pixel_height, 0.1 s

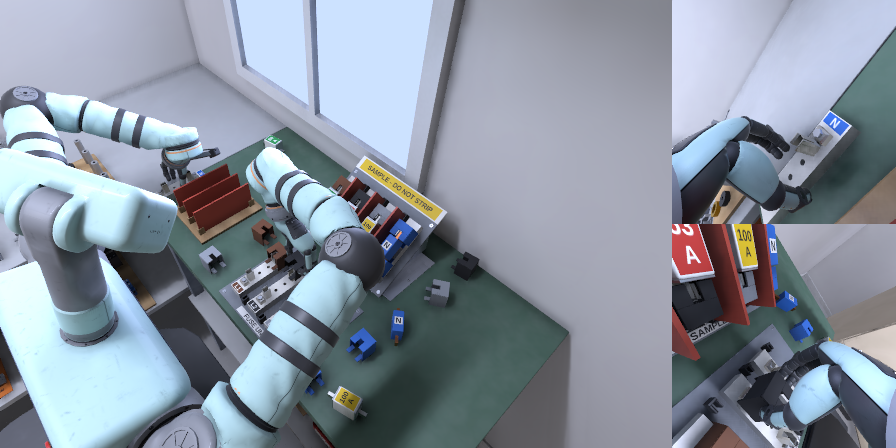R -82 719 524, -20 98 -1, 66 13 -74, 33, tips 12 16 104, 18 61 105, 3 61 105. L -419 772 817, -11 99 -10, 67 0 -74, 47, tips 12 -9 104, 18 -69 105, 4 -69 105. Base. Camera 803, 0 76 66, 100 0 0

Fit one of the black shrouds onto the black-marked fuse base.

R296260083499500500485t501514497i500491498m500495499 L177183023500500500499t500500500i500500500m500500500 B500500500
